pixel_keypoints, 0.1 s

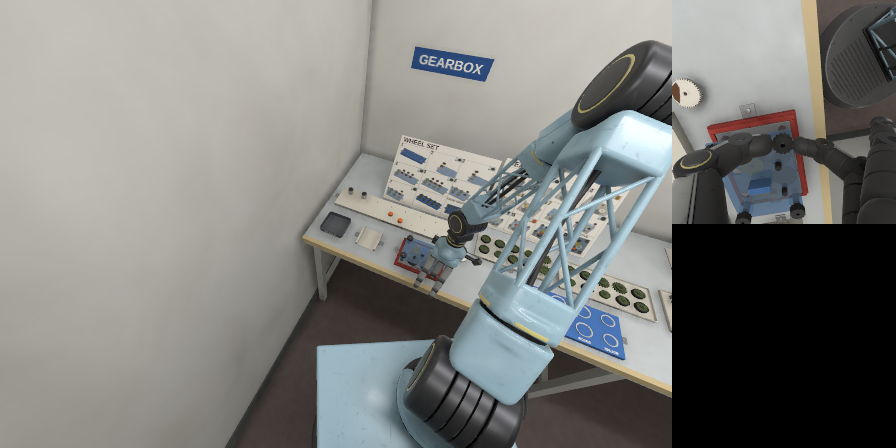R 387 171 1010, -3 64 76, -64 58 -51, 22, tips 0 -25 158, 30 114 166, 0 20 160, -30 110 168. Base. Camera 931, 0 -63 -78

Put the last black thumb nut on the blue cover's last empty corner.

R611538494604557497598571492t500498500i500501499m500501500r500500500 B500500500
